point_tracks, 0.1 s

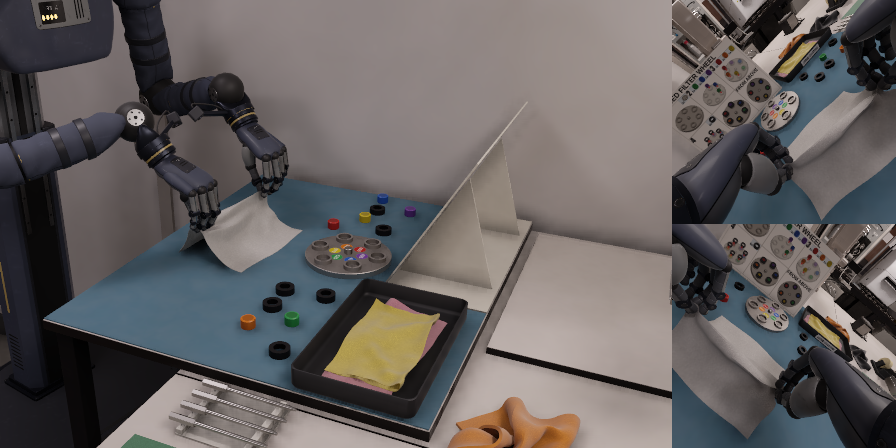R -254 -5 1438, 5 90 43, 93 11 -34, 0, tips 15 42 123, 21 56 125, 4 56 124, -12 51 121, -27 54 109. L -153 -71 1582, 4 92 38, -75 -23 62, 0, tips 15 -42 122, 21 -55 125, 4 -53 124, -12 -51 122, -28 -53 109. Base. Camera 670, 2 -91 -41
0: (192.6, 161.0, 1.386)
1: (196.4, 219.8, 1.441)
2: (205.6, 221.0, 1.434)
3: (0.015, 0.042, 0.123)
4: (0.021, 0.056, 0.125)
5: (0.004, 0.056, 0.124)
6: (-0.012, 0.051, 0.121)
7: (-0.027, 0.054, 0.109)
10: (257.5, 133.3, 1.536)
11: (258.5, 188.0, 1.588)
12: (265.2, 190.0, 1.575)
13: (0.015, -0.042, 0.122)
14: (0.021, -0.055, 0.125)
15: (0.004, -0.053, 0.124)
16: (-0.012, -0.051, 0.122)
17: (-0.028, -0.053, 0.109)
base: (0.000, 0.000, 0.000)

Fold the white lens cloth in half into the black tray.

0: (193.0, 158.5, 1.383)
1: (196.5, 217.3, 1.438)
2: (205.7, 218.5, 1.431)
3: (0.016, 0.048, 0.120)
4: (0.020, 0.051, 0.123)
5: (0.004, 0.055, 0.124)
10: (257.3, 131.0, 1.532)
11: (258.3, 186.0, 1.585)
12: (265.0, 187.9, 1.572)
13: (0.016, -0.048, 0.120)
14: (0.021, -0.051, 0.123)
16: (-0.012, -0.050, 0.122)
